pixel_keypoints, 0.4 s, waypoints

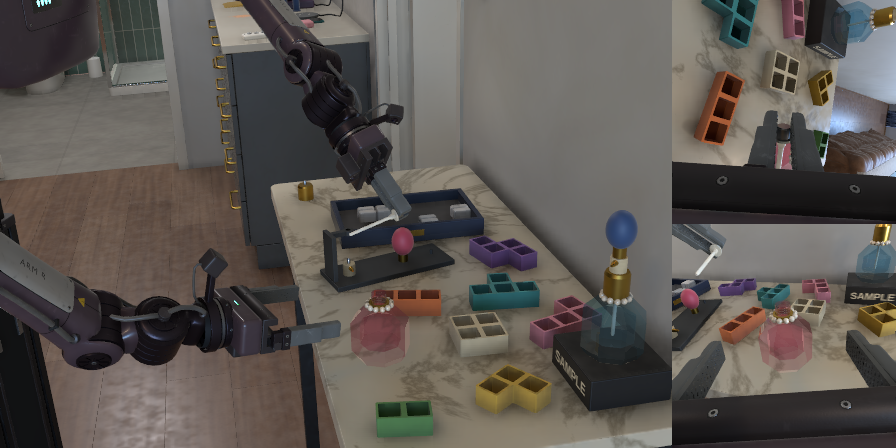R -35 115 1140, 87 -7 48, 48 32 -82, 110. L 97 -23 1293, 52 81 -26, 12 -37 -92, 11. Base. Camera 657, -5 -92 -39

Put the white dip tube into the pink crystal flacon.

R389644500 L494415459554475445557481437 B500500500
